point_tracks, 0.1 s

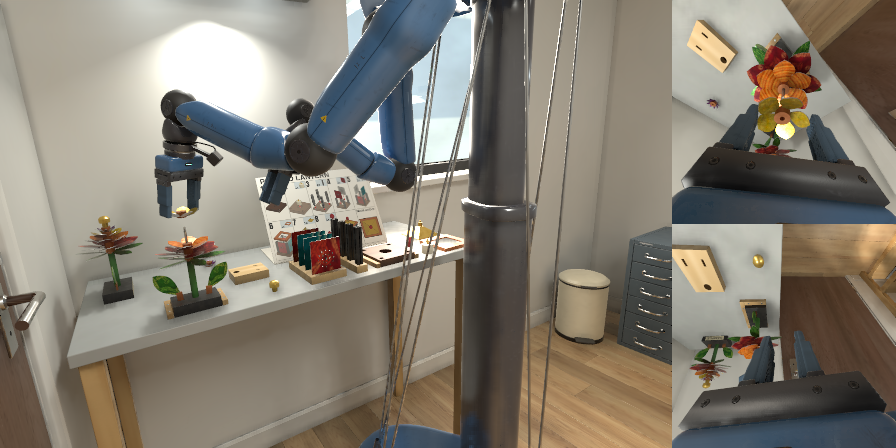R -157 -61 904, -32 94 -12, 66 13 -74, 30. L -361 -37 869, -14 94 32, -43 24 -87, 69. Base. Camera 393, -6 -97 -23
0: (286.3, 151.6, 0.918)
1: (264.1, 196.5, 0.922)
2: (275.2, 198.3, 0.885)
10: (179.0, 155.5, 0.831)
11: (162.9, 211.2, 0.831)
12: (193.4, 203.5, 0.908)
base: (0.000, 0.000, 0.000)

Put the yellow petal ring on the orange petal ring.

0: (286.3, 151.6, 0.917)
1: (264.0, 196.6, 0.922)
2: (275.2, 198.3, 0.884)
10: (180.3, 158.1, 0.834)
11: (165.7, 213.0, 0.838)
12: (192.7, 206.0, 0.907)
